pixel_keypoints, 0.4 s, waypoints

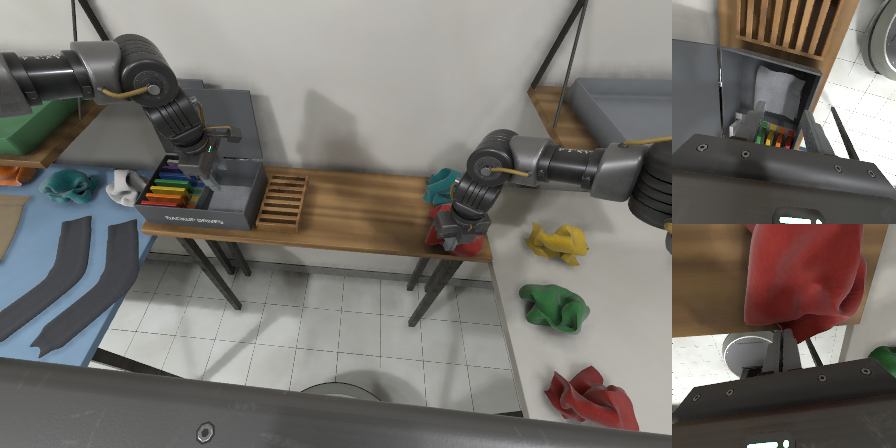R 291 54 746, 5 58 81, 100 -9 1, 2. L -285 -116 706, 2 40 92, -10 91 -39, 50. Base. Head 6 54. Camera 680, 0 -58 -81

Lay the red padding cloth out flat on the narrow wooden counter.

R639418302609473338614469344 L356381418388452427394412429 B500500500
